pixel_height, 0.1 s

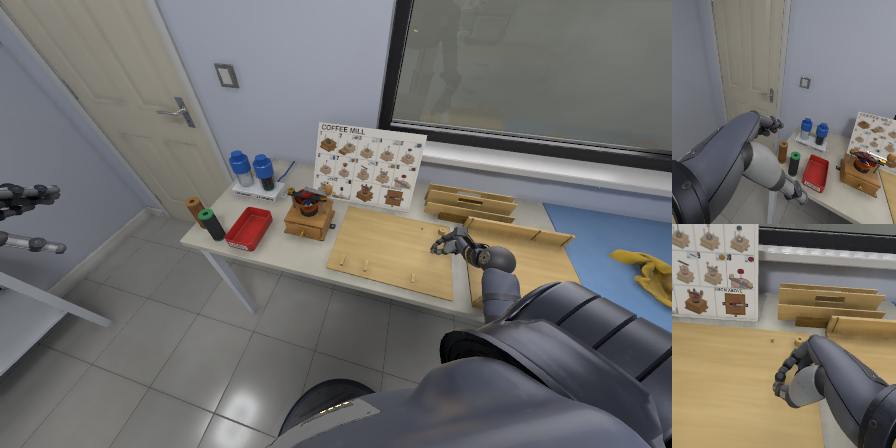R 333 619 434, -47 84 27, 49 0 87, 4, tips 15 33 124, 16 59 125, 7 45 64, -10 41 57, -22 41 52. L -470 272 251, 53 65 54, 50 28 -82, 96, tips 15 12 123, 21 -106 124, 4 -106 125, -13 -107 122, -28 -104 102. Base. Head -24 49. Camera 674, 0 75 66, 100 0 0

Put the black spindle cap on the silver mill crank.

R426238085500493500496t501512496i502488496m500500500r500500500l500501499 L050217401 B500500500
